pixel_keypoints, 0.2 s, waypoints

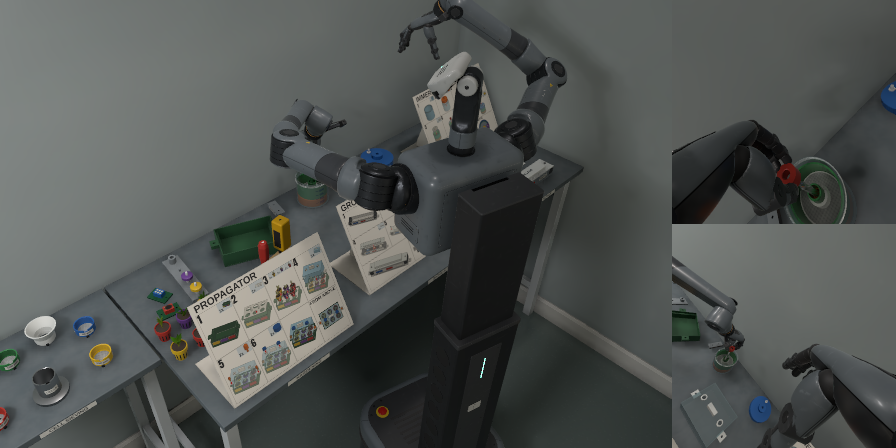R 259 -538 1894, 1 77 64, -84 -34 42, 96, tips 17 -13 122, 29 106 123, 6 107 125, -18 107 121. L -87 -242 2133, 3 77 64, 53 53 -66, 24, tips 17 -26 123, 25 -67 125, 6 -66 124, -14 -42 57. Base. Camera 1366, -1 -77 -64

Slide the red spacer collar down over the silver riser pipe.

R584185500 L472352499477399502472393497t501490498i500506499m500505498r500501501 B500500500
